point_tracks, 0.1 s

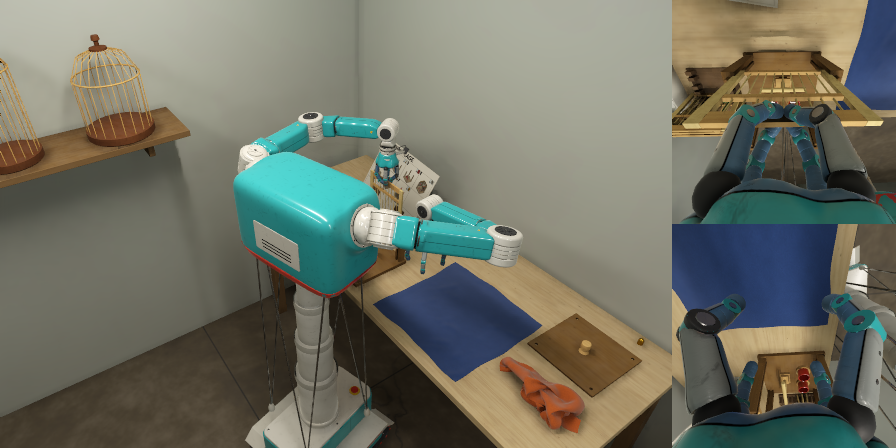R 302 121 1721, 3 81 59, -96 -14 25, 100, tips 0 -57 123, 56 0 123, 0 56 123, -56 0 123. L 193 -162 1945, 3 82 58, 98 10 -19, 7, tips 0 9 123, 10 0 122, 0 -11 122, -11 0 123. Base. Camera 1353, -2 -81 -59
0: (426.9, 230.6, 1.650)
1: (442.2, 261.7, 1.706)
2: (406.7, 256.2, 1.735)
3: (0.000, -0.057, 0.123)
4: (0.056, 0.000, 0.123)
5: (0.000, 0.056, 0.123)
6: (-0.056, 0.000, 0.123)
10: (386.5, 152.5, 1.876)
11: (389.1, 181.0, 1.943)
12: (382.0, 180.4, 1.948)
13: (0.000, 0.009, 0.123)
14: (0.010, 0.000, 0.122)
15: (0.000, -0.011, 0.122)
16: (-0.011, 0.000, 0.123)
base: (0.000, 0.000, 0.000)

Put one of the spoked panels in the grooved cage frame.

0: (426.9, 230.6, 1.649)
1: (442.3, 261.8, 1.706)
2: (406.7, 256.2, 1.735)
4: (0.057, 0.000, 0.123)
5: (0.000, 0.057, 0.123)
10: (386.4, 154.0, 1.879)
11: (388.0, 182.3, 1.947)
12: (382.8, 181.9, 1.951)
13: (-0.001, -0.005, 0.114)
14: (-0.007, -0.001, 0.112)
15: (-0.005, 0.010, 0.107)
16: (0.011, -0.001, 0.109)
